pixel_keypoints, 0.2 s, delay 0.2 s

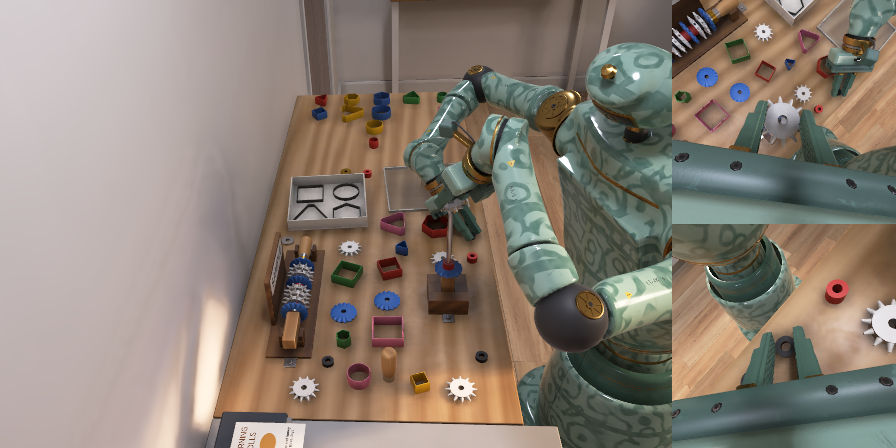R 317 20 1454, 55 84 2, -69 47 -54, 21. L 211 -49 1147, -23 38 90, 85 -37 37, 37. Base. Camera 937, -6 -79 -61

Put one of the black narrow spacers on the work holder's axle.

R606448501636510497631515505 L646444507623467508603482510 B500500500
